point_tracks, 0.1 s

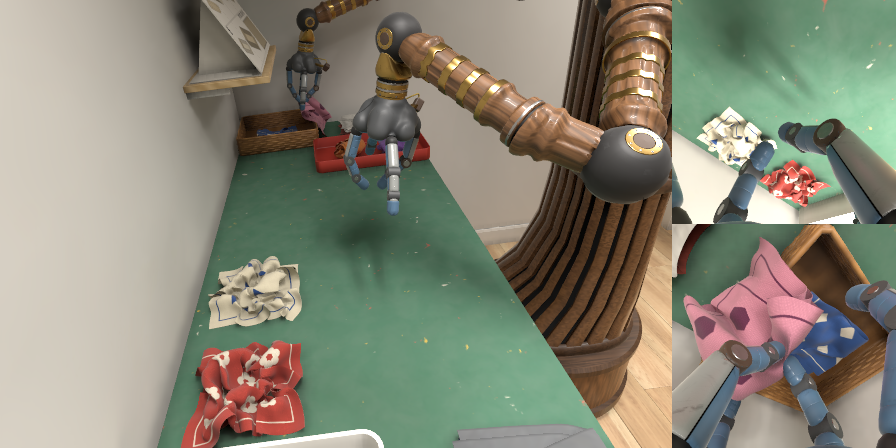R -133 -490 1749, -11 85 51, -99 -5 -13, 0, tips 0 -12 180, 93 0 179, 0 8 176, -93 0 179. L 90 -88 932, -7 85 52, 99 2 11, 15, tips 0 5 177, 140 0 161, 0 -29 179, -140 0 160. Base. Camera 644, -10 -84 -52
0: (303.3, 66.2, 1.688)
1: (303.5, 98.1, 1.750)
2: (298.4, 97.7, 1.748)
3: (0.000, -0.012, 0.180)
4: (0.093, 0.000, 0.179)
5: (0.000, 0.008, 0.176)
6: (-0.093, 0.000, 0.179)
10: (385.6, 125.4, 0.871)
11: (386.3, 181.2, 0.934)
12: (369.7, 180.7, 0.930)
13: (0.000, 0.005, 0.177)
14: (0.140, 0.000, 0.161)
15: (0.000, -0.029, 0.179)
16: (-0.140, 0.000, 0.160)
base: (0.000, 0.000, 0.000)

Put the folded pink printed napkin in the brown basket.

0: (299.8, 69.0, 1.692)
1: (299.4, 100.7, 1.754)
2: (294.3, 100.1, 1.751)
3: (0.000, -0.002, 0.174)
4: (0.092, 0.000, 0.179)
5: (0.000, -0.003, 0.169)
6: (-0.092, 0.000, 0.179)
10: (385.6, 125.4, 0.871)
11: (386.3, 181.2, 0.934)
12: (369.8, 180.7, 0.931)
13: (0.000, 0.005, 0.176)
16: (-0.141, 0.000, 0.160)
